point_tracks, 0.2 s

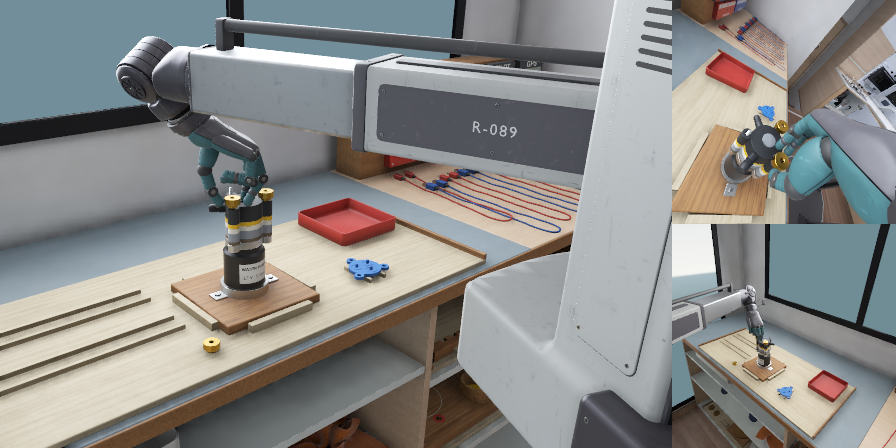R -158 -42 1067, -3 92 39, 93 -12 35, 28, tips 15 26 122, 24 69 123, 6 69 123, -9 31 77, -18 33 68. Base. Camera 572, 3 -92 -38
0: (229.4, 118.9, 1.021)
1: (216.5, 197.2, 1.059)
2: (247.1, 193.9, 1.076)
3: (0.015, 0.026, 0.122)
4: (0.024, 0.069, 0.123)
5: (0.006, 0.069, 0.123)
6: (-0.009, 0.031, 0.077)
7: (-0.018, 0.033, 0.068)
base: (0.000, 0.000, 0.000)

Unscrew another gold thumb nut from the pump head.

0: (228.9, 118.8, 1.021)
1: (217.0, 197.1, 1.059)
2: (245.8, 194.0, 1.075)
3: (0.015, 0.029, 0.122)
4: (0.024, 0.067, 0.124)
5: (0.006, 0.066, 0.123)
7: (-0.018, 0.033, 0.070)
